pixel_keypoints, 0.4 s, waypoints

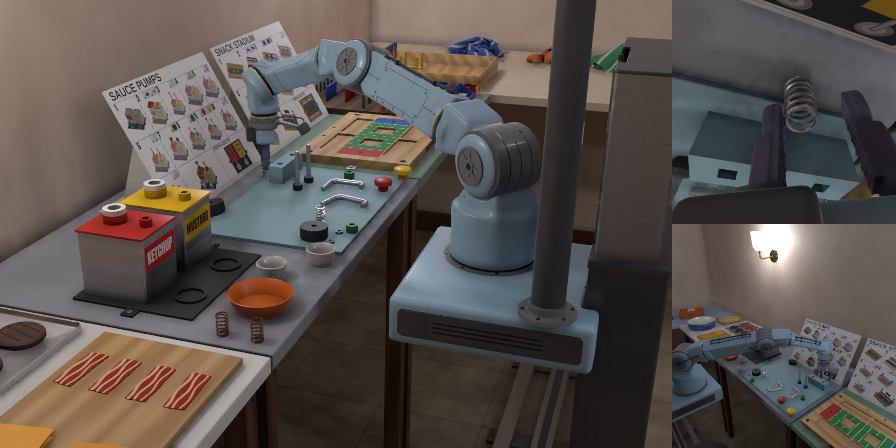R -163 -142 2093, 1 92 38, -17 -37 91, 36. Base. Camera 688, -1 -93 -38

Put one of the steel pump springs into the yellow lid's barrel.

R428334500430410508429407492 B500500500
